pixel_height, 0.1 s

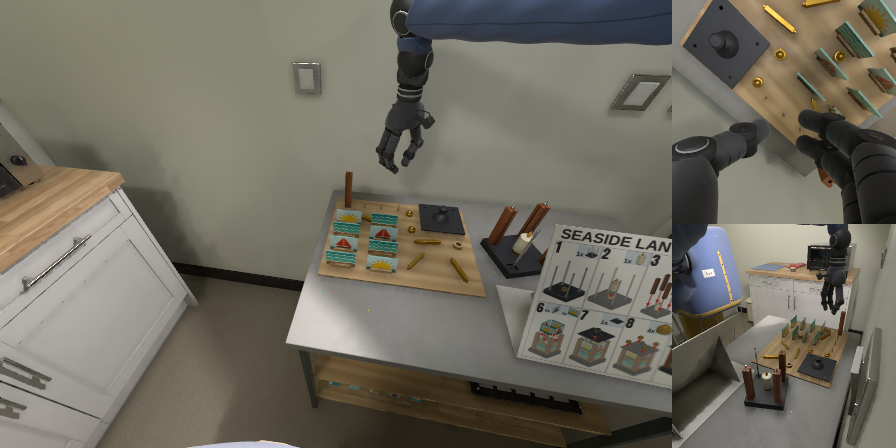R 183 389 689, 2 100 0, -86 2 -51, 28, tips 0 -26 177, 15 24 178, -15 24 178. Base. Camera 610, 0 68 74, 100 0 0

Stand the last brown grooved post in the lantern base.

R378160212502550501500t500500500i500500500m500500500 B500500500
